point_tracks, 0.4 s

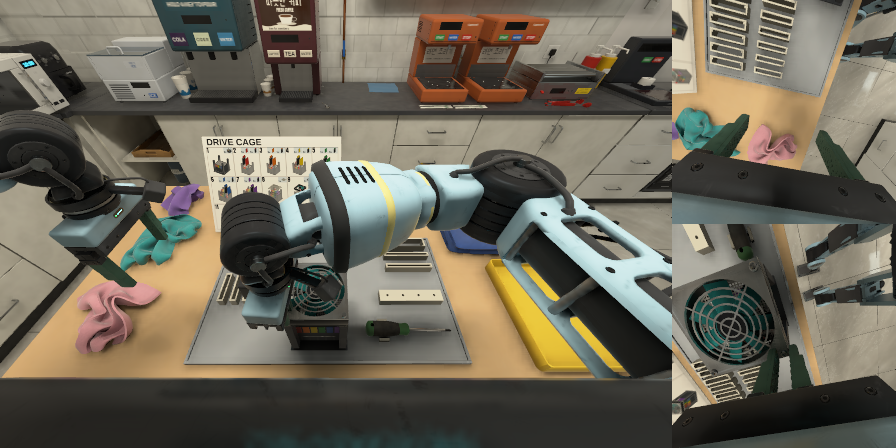R -90 155 408, 0 69 72, -7 72 -69, 15. L -347 57 422, -1 70 72, -1 72 -70, 93. Base. Head 0 46. Camera 588, 0 -69 -72
0: (269.9, 275.2, 0.322)
1: (285.6, 302.1, 0.420)
2: (281.1, 322.0, 0.396)
10: (94.6, 204.7, 0.336)
11: (122.9, 282.7, 0.382)
12: (159.8, 231.5, 0.461)
base: (0.000, 0.000, 0.000)
head: (0.002, 0.803)

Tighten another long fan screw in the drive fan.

0: (270.0, 275.2, 0.322)
1: (284.7, 306.1, 0.415)
2: (282.3, 317.5, 0.401)
10: (94.6, 204.7, 0.336)
11: (122.9, 282.7, 0.382)
12: (159.7, 231.5, 0.461)
head: (0.004, 0.803)
